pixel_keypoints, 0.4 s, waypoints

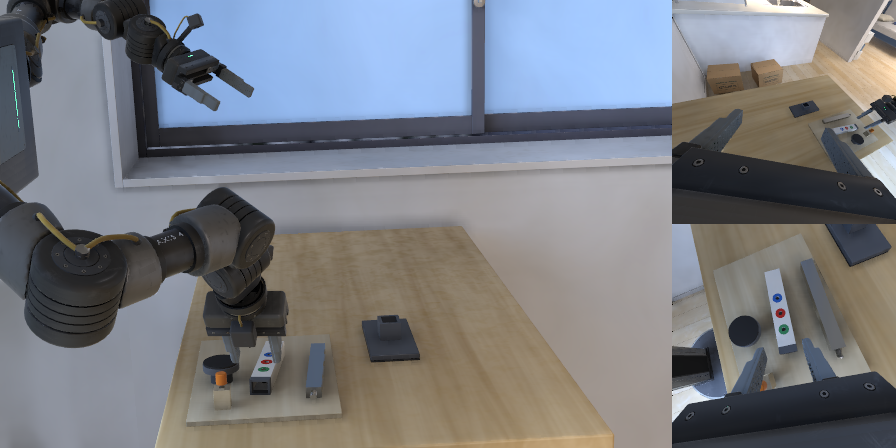R -118 189 1471, 8 67 74, 100 -1 -10, 50. L -198 -239 1879, 80 55 -22, -44 31 -84, 110. Base. Camera 1367, -3 -97 -25

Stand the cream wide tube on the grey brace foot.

R414655524402727522448727522 L345259500 B500500500
